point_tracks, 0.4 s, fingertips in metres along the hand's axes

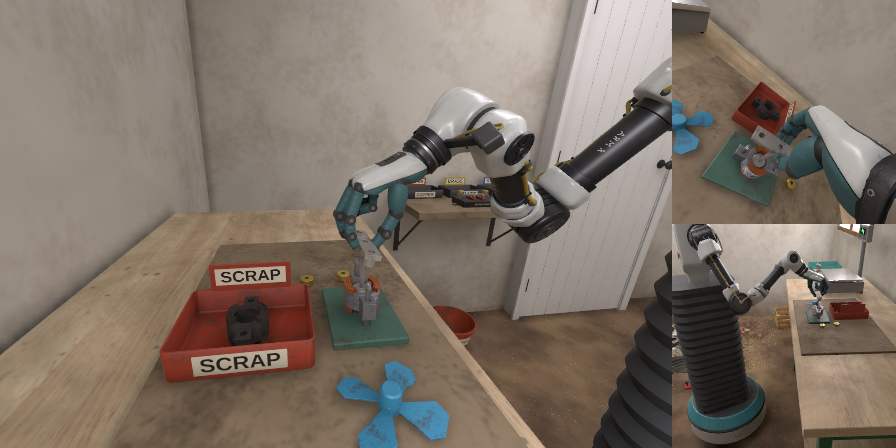R 44 23 449, -19 94 28, -97 -13 -21, 19, tips 15 31 124, 24 65 125, 6 65 124, -10 42 56, -22 42 51. Base. Camera 307, 2 -95 -31
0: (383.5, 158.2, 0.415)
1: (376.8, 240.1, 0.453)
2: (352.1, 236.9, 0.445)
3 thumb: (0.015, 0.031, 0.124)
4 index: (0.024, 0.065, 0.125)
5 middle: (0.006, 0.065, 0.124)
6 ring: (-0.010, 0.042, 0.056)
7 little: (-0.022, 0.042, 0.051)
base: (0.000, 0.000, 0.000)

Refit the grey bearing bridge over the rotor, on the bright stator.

0: (383.1, 160.3, 0.416)
1: (372.0, 241.2, 0.453)
2: (356.7, 239.3, 0.448)
3 thumb: (0.017, 0.046, 0.119)
4 index: (0.023, 0.057, 0.122)
5 middle: (0.006, 0.056, 0.121)
7 little: (-0.021, 0.041, 0.052)
